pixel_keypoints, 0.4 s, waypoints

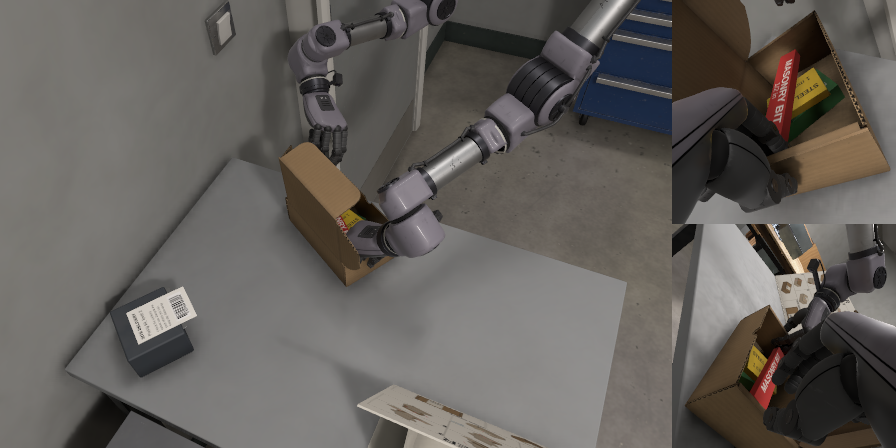R -20 -144 1258, -15 89 43, 55 44 -71, 22, tips 15 28 124, 22 65 125, 5 65 125, -11 40 67, -27 38 60. L 65 70 1173, -1 61 80, 78 50 -38, 3, tips 11 -37 124, 21 -53 125, 5 -58 123, -12 -43 56, -28 -40 51. Base. Camera 1012, -5 -62 -78

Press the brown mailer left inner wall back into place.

R498355524486428519493436526t502510498i500495499m500495499r500500498l500500500 L535500509536555510529549508t509462480i499517491m500515494r500500500l500500500 B500500500
